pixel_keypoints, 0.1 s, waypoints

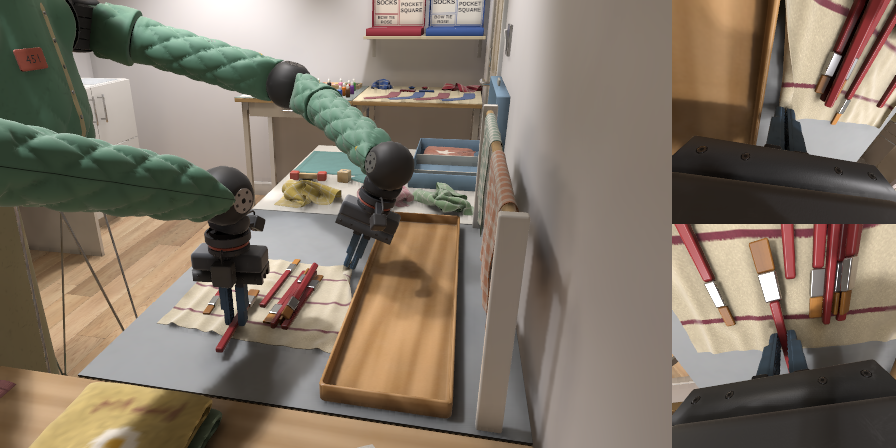R -163 151 878, 2 93 38, 99 4 -14, 11. L 30 72 1057, -32 85 42, -92 -38 7, 2. Base. Camera 494, -1 -93 -38

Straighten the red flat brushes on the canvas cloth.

R395526513394624512409625513 L534474500507549500521558500 B500500500
